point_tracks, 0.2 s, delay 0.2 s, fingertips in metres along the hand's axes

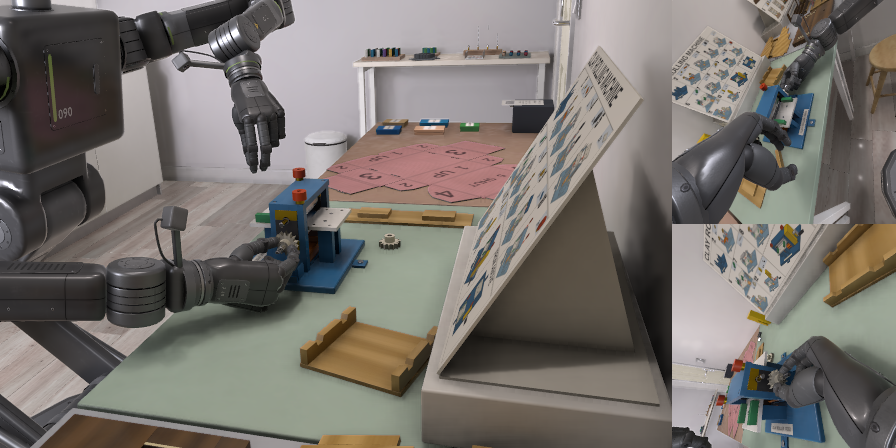R -80 33 907, 31 -38 87, 91 38 -16, 4, tips 14 34 124, 15 63 126, 6 44 66, -10 40 59, -21 36 55. L -141 -109 1098, 5 94 34, -41 -30 86, 29, tips 15 -25 124, 23 -69 126, 6 -69 125, -10 -40 66, -21 -39 59. Base. Camera 402, -5 -94 -34
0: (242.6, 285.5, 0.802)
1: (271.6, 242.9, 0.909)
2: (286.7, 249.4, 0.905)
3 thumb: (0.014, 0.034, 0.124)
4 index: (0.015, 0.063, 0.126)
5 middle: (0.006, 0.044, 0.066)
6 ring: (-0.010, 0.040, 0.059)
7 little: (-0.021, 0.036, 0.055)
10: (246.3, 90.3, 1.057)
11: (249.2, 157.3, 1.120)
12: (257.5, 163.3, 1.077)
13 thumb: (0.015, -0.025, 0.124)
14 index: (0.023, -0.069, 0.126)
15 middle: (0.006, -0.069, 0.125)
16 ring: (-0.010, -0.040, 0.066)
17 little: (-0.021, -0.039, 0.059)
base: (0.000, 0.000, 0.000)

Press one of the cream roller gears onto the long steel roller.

0: (243.0, 287.6, 0.800)
1: (272.7, 244.8, 0.906)
2: (285.4, 250.1, 0.903)
3 thumb: (0.016, 0.045, 0.121)
4 index: (0.016, 0.059, 0.125)
7 little: (-0.020, 0.037, 0.056)
10: (246.3, 90.2, 1.057)
11: (249.1, 157.3, 1.119)
12: (257.5, 163.3, 1.077)
15 middle: (0.006, -0.069, 0.126)
